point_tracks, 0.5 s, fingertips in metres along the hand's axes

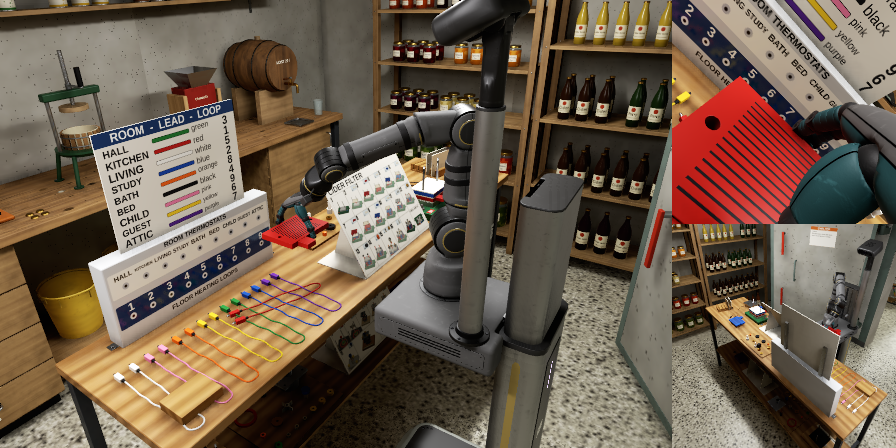R -102 15 1256, 1 91 42, -79 -25 56, 81, tips 13 -19 99, 18 92 102, 3 90 104. Base. Camera 823, -4 -90 -44
0: (291.7, 184.2, 1.205)
1: (309.5, 234.3, 1.228)
2: (279.4, 224.2, 1.284)
3 thumb: (0.013, -0.019, 0.099)
4 index: (0.018, 0.092, 0.102)
5 middle: (0.003, 0.090, 0.104)
base: (0.000, 0.000, 0.000)

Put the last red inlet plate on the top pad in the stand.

0: (291.6, 184.1, 1.205)
1: (309.5, 234.3, 1.228)
2: (279.4, 224.2, 1.283)
3 thumb: (0.013, 0.001, 0.106)
4 index: (0.018, 0.081, 0.106)
5 middle: (0.003, 0.077, 0.106)
base: (0.000, -0.159, -0.002)
